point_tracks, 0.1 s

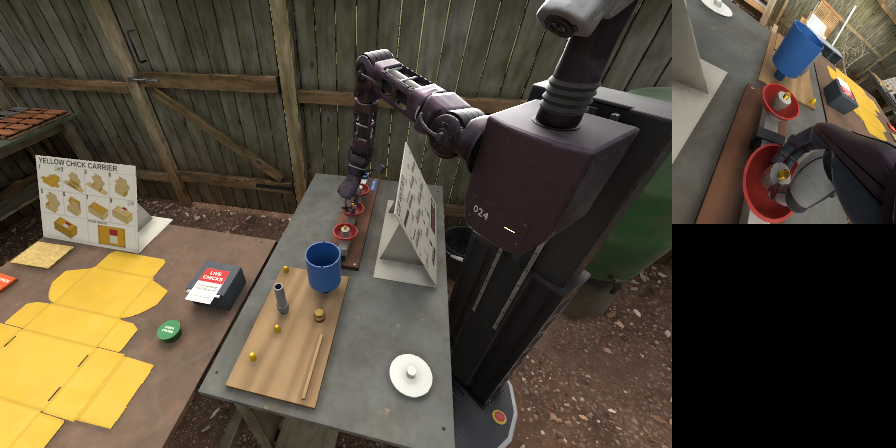R 59 -62 1088, 12 68 72, -62 62 -48, 19, tips 11 24 104, 22 54 105, 7 56 105, -9 36 47, -18 35 43. Base. Camera 758, -3 -76 -65
0: (348.8, 179.0, 1.002)
1: (354.9, 202.3, 1.098)
2: (348.3, 208.8, 1.079)
3: (0.011, 0.024, 0.104)
4: (0.022, 0.054, 0.105)
5: (0.007, 0.056, 0.105)
6: (-0.009, 0.036, 0.047)
7: (-0.018, 0.035, 0.043)
base: (0.000, 0.000, 0.000)

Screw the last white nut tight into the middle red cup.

0: (347.9, 178.2, 1.004)
1: (354.3, 203.7, 1.092)
2: (348.9, 206.8, 1.085)
3: (0.020, 0.055, 0.090)
4: (0.018, 0.039, 0.100)
5: (0.005, 0.038, 0.097)
6: (-0.009, 0.035, 0.047)
7: (-0.018, 0.035, 0.042)
